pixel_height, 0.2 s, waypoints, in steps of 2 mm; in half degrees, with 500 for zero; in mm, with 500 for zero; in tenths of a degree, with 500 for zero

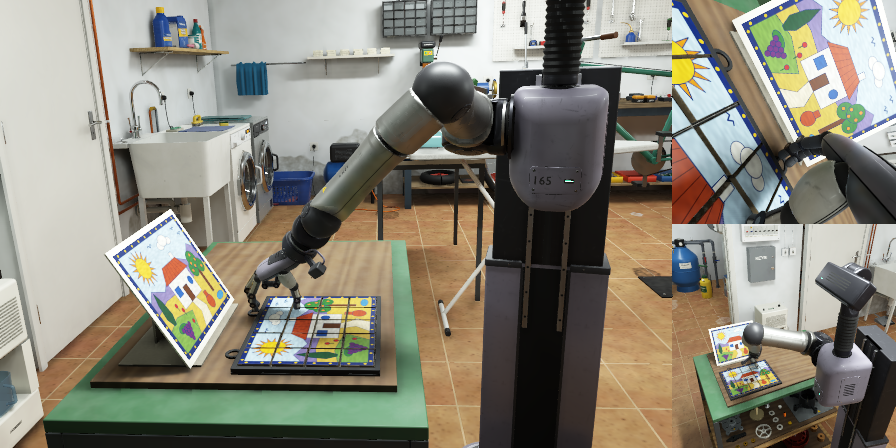R -128 426 976, 2 97 23, -100 0 8, 64, tips 13 1 104, 20 77 105, 6 77 105, -8 34 55. Base. Camera 1266, -1 27 96, 100 4 0

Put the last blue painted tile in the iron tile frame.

R274293429498500500500t500501500i500500500m500500500r500500499 B500500500
